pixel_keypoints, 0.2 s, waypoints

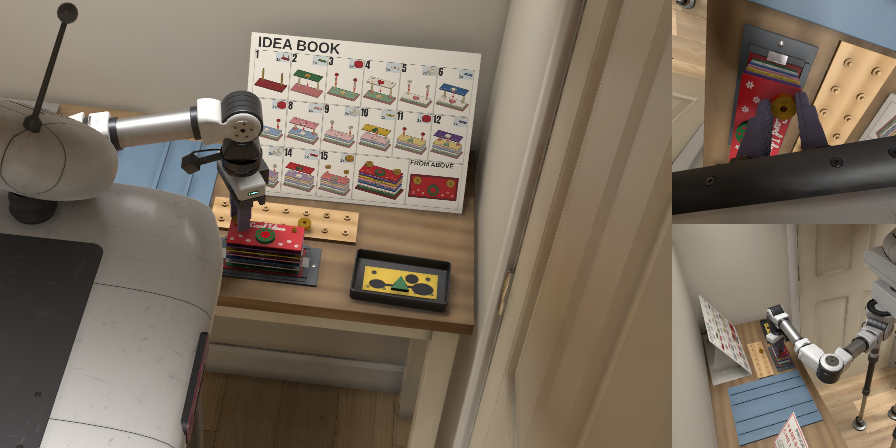R -166 -11 1941, -7 72 69, -41 -65 64, 24. Base. Camera 1434, 7 -72 -69

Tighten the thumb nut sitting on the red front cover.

R405412500410507498398474503 B500500500
